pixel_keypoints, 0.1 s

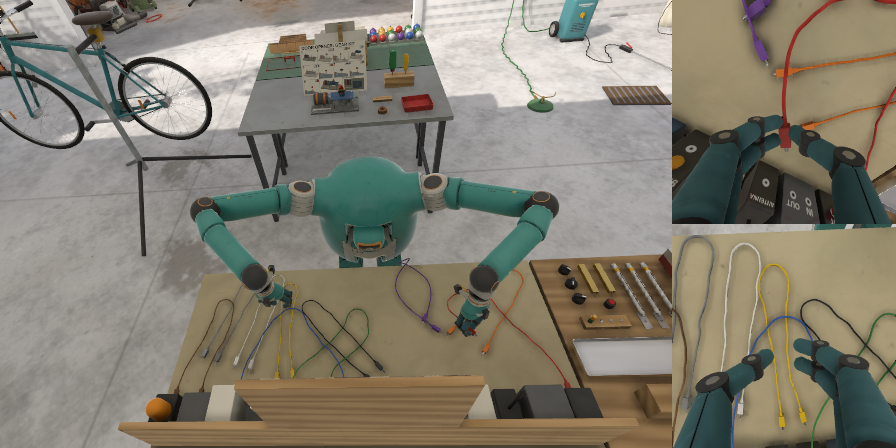R -189 261 1203, 16 48 86, 99 -8 -14, 22, tips 0 -20 146, 12 18 147, -12 19 147. L 412 320 1109, 8 74 66, 89 -36 29, 6, tips 0 13 145, 12 -10 146, -12 -10 147. Base. Camera 2038, -10 -67 -74

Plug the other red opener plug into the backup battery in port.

R431598500436615500451614499t500500500i500499500m500500500 L657627481652659482648664483t500486493i500510496m500512495
